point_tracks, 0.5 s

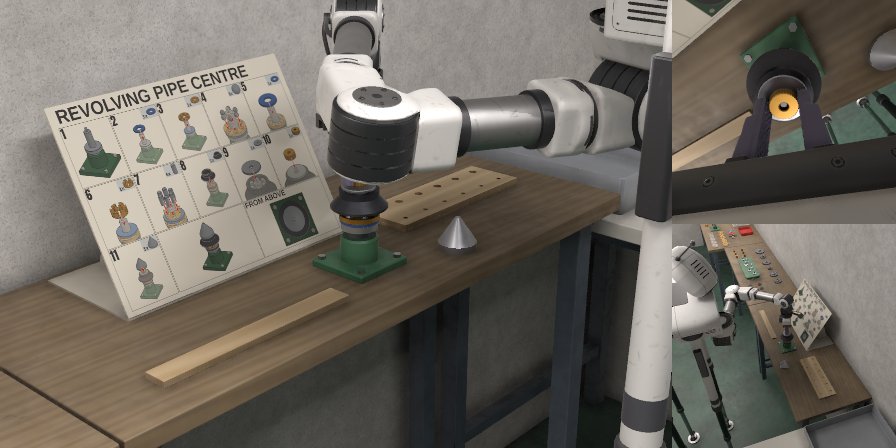R 33 -70 1596, 2 93 37, 89 -18 42, 27. Base. Camera 1524, -2 -93 -37
0: (357.1, 91.6, 1.551)
1: (343.4, 176.2, 1.586)
2: (372.3, 170.8, 1.605)
base: (0.000, 0.000, 0.000)

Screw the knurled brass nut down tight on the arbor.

0: (357.5, 91.7, 1.551)
1: (337.5, 176.2, 1.586)
2: (377.9, 170.7, 1.606)
